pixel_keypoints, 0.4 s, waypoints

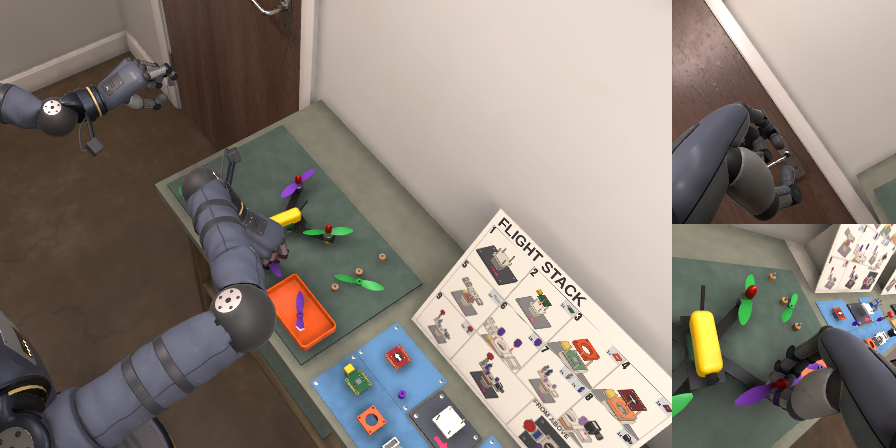R -135 55 1363, -6 53 85, 97 24 -8, 4, tips 15 37 125, 24 55 126, 6 56 126, -10 43 56, -22 42 51. L -325 -265 1380, 65 -3 76, -54 69 49, 10, tips 18 -29 106, 18 -65 108, 6 -44 74, -10 -40 66, -22 -39 60. Camera 1246, 6 -54 -84

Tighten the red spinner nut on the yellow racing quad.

R429492501428536503432546499t501513496i498495498m500492497r500500500l500500500 L282288500331310501340288499t500501500i500500500m500500500r500500500l501500500
